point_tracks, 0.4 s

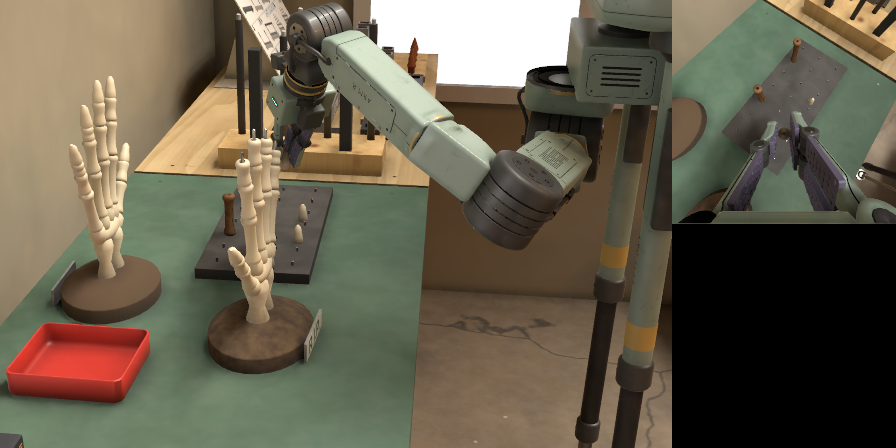R -79 -112 1511, -23 60 76, 87 -23 44, 14. Base. Camera 1491, 1 -92 -40
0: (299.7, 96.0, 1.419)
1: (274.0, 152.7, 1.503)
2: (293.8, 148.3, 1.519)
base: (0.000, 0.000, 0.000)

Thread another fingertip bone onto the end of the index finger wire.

0: (283.5, 63.0, 1.323)
1: (256.9, 124.3, 1.408)
2: (272.8, 119.2, 1.422)
